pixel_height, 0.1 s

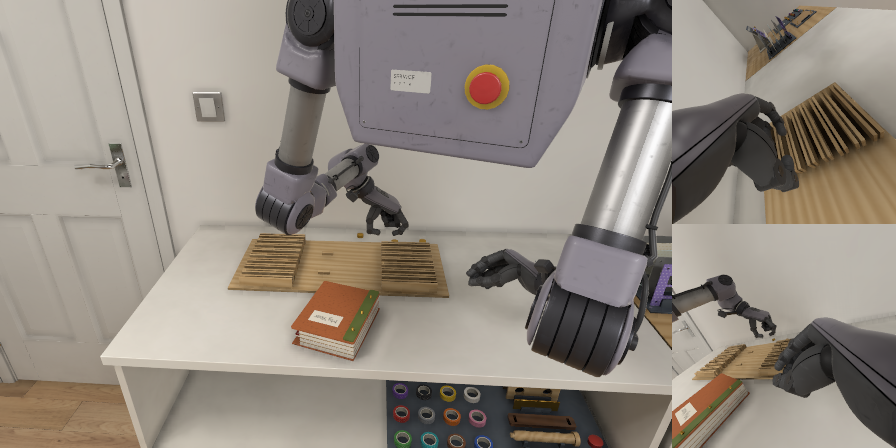R 280 536 779, -81 53 25, 17 -20 97, 4, tips 15 37 125, 21 57 125, 5 57 125, -12 57 122, -30 58 110. L 126 590 1067, 2 100 0, -100 2 -2, 17, tips 16 -24 108, 23 -69 109, 5 -43 73, -11 -40 65, -27 -38 59. Base. Camera 690, -1 46 89, 100 2 0

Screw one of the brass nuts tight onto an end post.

R474277154500500500500t500500500i500500500m500499500r500500500l500500500 L388229092501492501499t500498499i500504499m500500499r500500499l500500499 B500500500
